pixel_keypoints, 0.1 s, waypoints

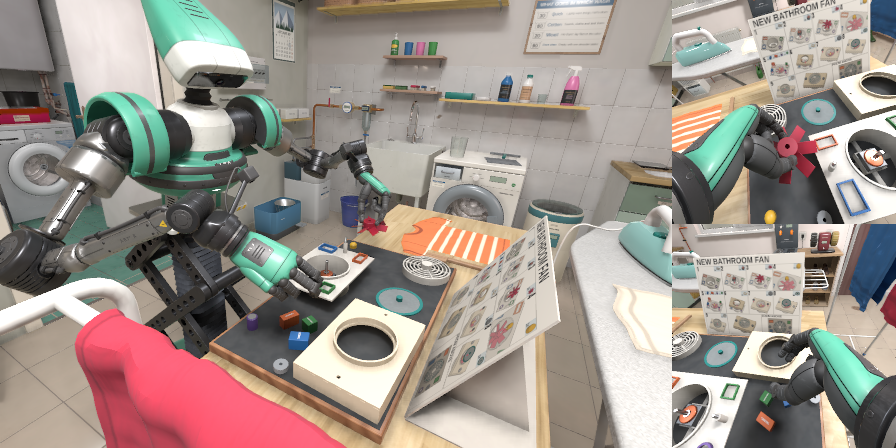R -61 101 599, 37 54 75, 78 27 -57, 43, tips 15 18 124, 24 76 126, 6 76 125, -10 40 66, -21 39 59. L 97 -11 928, -22 97 -2, -90 -20 38, 17, tips 15 -23 124, 15 -66 125, 6 -44 65, -10 -41 58, -21 -40 53. Base. Camera 498, 5 -92 -38

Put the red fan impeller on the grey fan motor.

R432533500455574497478590502t500500500i500499500m500500500r500500499l500500500 L527428435513493432522494438t501483496i502515496m500499498r500500500l500499499 B500501500
